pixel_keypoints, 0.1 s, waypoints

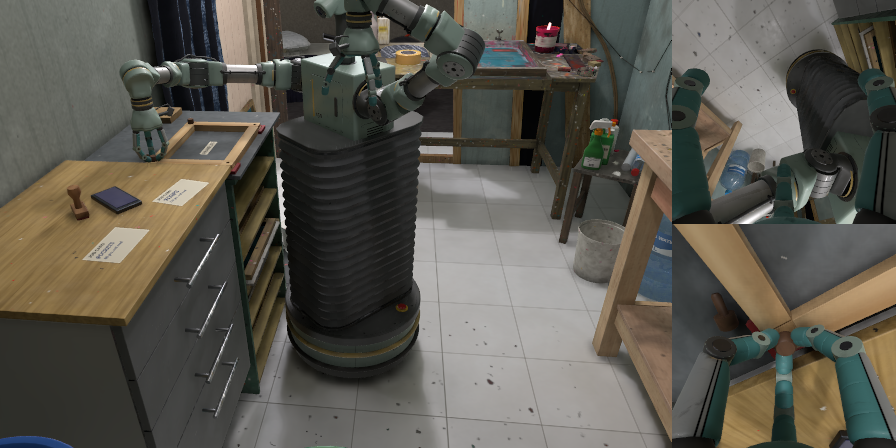R -552 -204 1634, 3 87 49, 39 44 -81, 15, tips 0 -14 146, 14 8 146, -14 8 146. L 55 -323 1313, 2 86 50, -99 -6 14, 142, tips 0 82 147, 71 -41 147, -71 -41 147. Base. Camera 1599, -2 -86 -51

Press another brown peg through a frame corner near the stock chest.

R309341500317397497317400504t500502499i496499499m503498499 L522224500489299500555302499 B500500500
